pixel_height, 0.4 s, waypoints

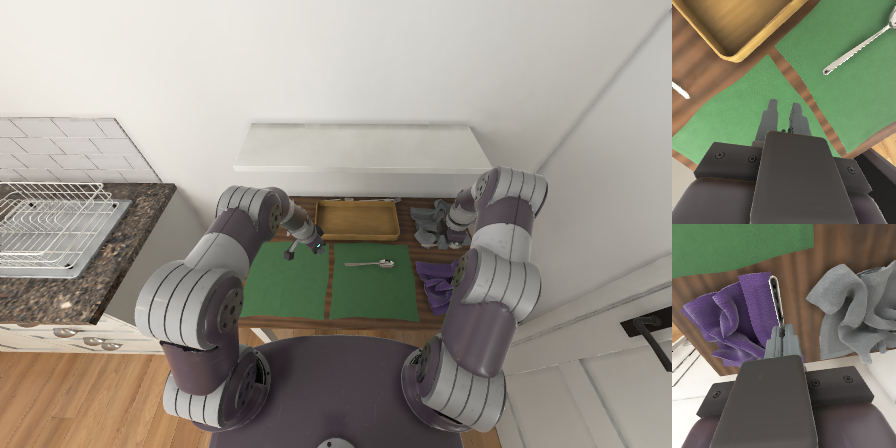R 379 731 475, 1 100 0, 4 0 100, 5. L -64 750 470, 22 96 18, 65 -1 -76, 20. Base. Head 0 52. Camera 845, 0 79 61, 100 0 0

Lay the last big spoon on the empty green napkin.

R442244114500500500499 L289235079503452500503 B500500500
